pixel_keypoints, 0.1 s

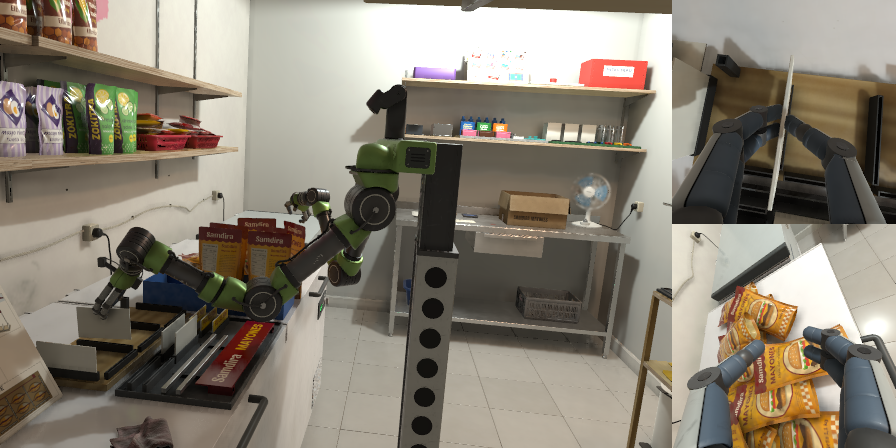R -177 -39 2368, -20 48 85, 86 50 -8, 42, tips 0 -30 146, 12 29 147, -12 29 147. L -621 233 1412, -57 82 10, 6 -8 100, 0, tips 0 7 144, 12 -8 146, -12 -8 146. Base. Camera 1477, 6 -98 -17

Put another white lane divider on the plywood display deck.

R463465500453479500467492500t500500500i500500500m500500500 L292576500t500481489i500518491m500517492 B500500500
